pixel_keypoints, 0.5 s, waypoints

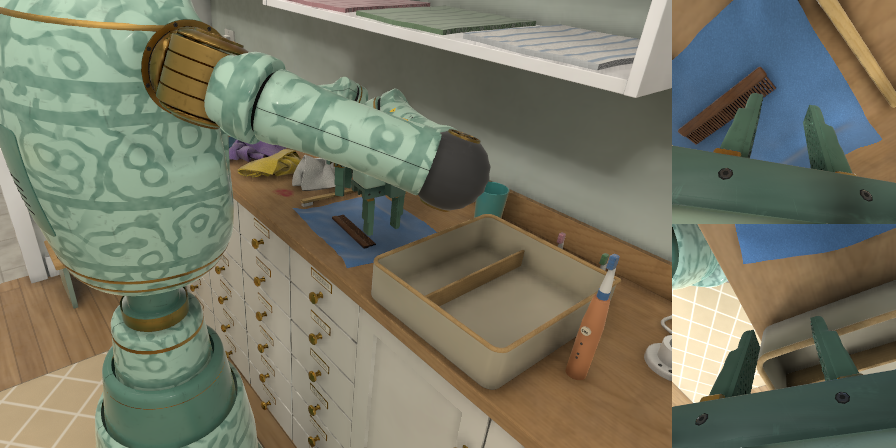R 86 1 976, -2 87 49, 89 -21 41, 48. L 18 -88 1220, -3 87 49, 37 -45 82, 39. Base. Camera 600, 3 -87 -49

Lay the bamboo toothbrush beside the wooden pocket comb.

R549411500 L502358541497421539503435539 B500500500
